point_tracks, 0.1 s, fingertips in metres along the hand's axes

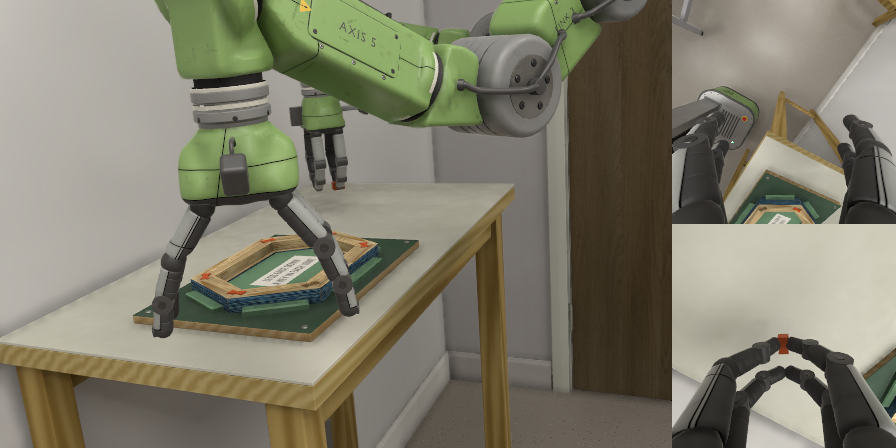R -14 -73 1323, 9 96 26, 23 23 -95, 3, tips 18 -10 146, 18 9 147, -18 7 145, -18 -6 145. L -65 65 627, 9 96 25, -99 11 -5, 126, tips 19 74 146, 18 -74 146, -18 -74 146, -18 74 146. Base. Camera 326, -9 -96 -25
0: (320.1, 111.4, 1.291)
1: (325.5, 179.4, 1.334)
2: (328.5, 181.9, 1.312)
3 thumb: (0.018, -0.010, 0.146)
4 index: (0.018, 0.009, 0.147)
5 middle: (-0.018, 0.007, 0.145)
6 ring: (-0.018, -0.006, 0.145)
10: (237.1, 158.0, 0.596)
11: (166.1, 312.2, 0.623)
12: (343.9, 292.1, 0.630)
13 thumb: (0.019, 0.074, 0.146)
14 index: (0.018, -0.074, 0.146)
15 middle: (-0.018, -0.074, 0.146)
16 ring: (-0.018, 0.074, 0.146)
base: (0.000, 0.000, 0.000)

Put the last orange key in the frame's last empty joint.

0: (316.4, 116.1, 1.236)
1: (322.3, 187.3, 1.276)
2: (325.5, 189.4, 1.257)
3 thumb: (0.018, -0.006, 0.144)
4 index: (0.018, 0.004, 0.145)
5 middle: (-0.018, 0.006, 0.145)
6 ring: (-0.018, -0.005, 0.145)
10: (237.3, 157.9, 0.596)
11: (166.1, 312.0, 0.623)
12: (344.0, 292.1, 0.630)
13 thumb: (0.019, 0.074, 0.147)
